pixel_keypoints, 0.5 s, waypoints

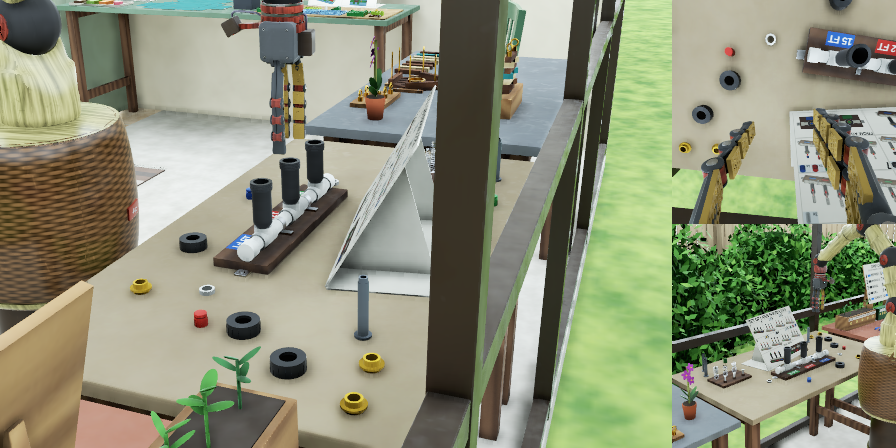R -80 -141 1267, 0 92 40, 17 -39 90, 71. Base. Camera 633, -1 -92 -38

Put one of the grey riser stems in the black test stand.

R512385435507511450517491424
